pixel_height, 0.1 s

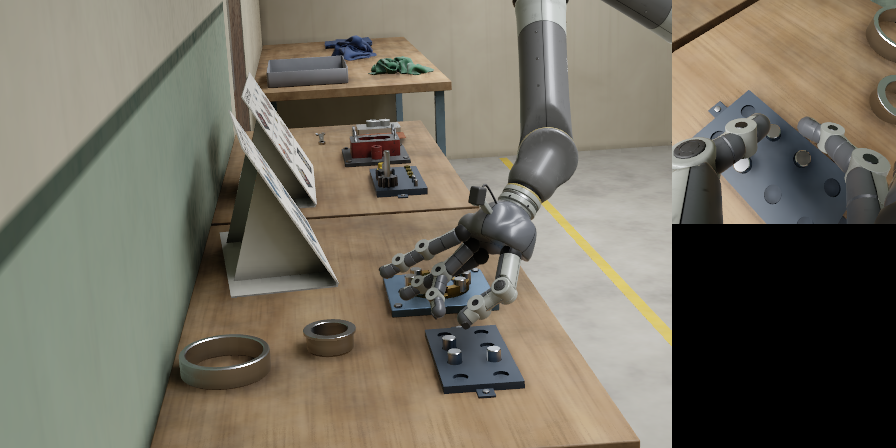R 139 527 1398, -57 66 -50, -67 -2 74, 27, tips 0 -26 176, 30 125 157, 0 24 178, -30 124 157. Base. Camera 612, -2 27 96, 100 6 0

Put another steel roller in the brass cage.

R456326062499501501501t500500500i500500500m500500500r500500500 B500500500
